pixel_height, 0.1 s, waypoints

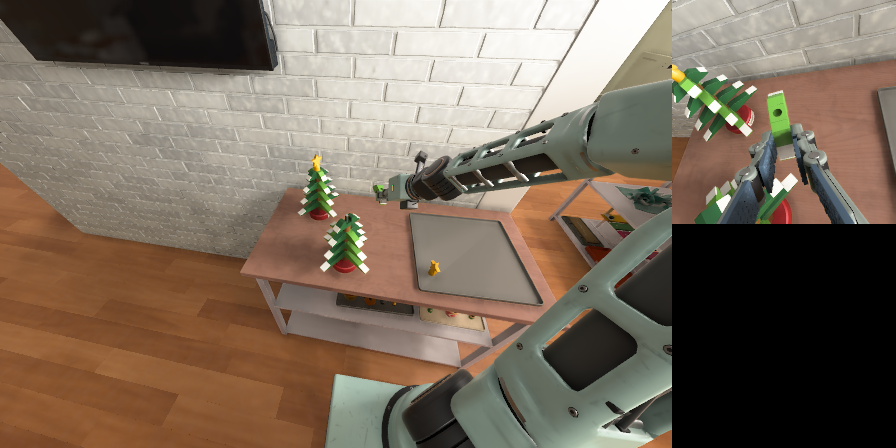R 155 446 567, -22 70 68, 98 17 14, 20. Base. Camera 687, 0 71 71, 100 0 0

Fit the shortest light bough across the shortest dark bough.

R378198256501474494481 B500500500
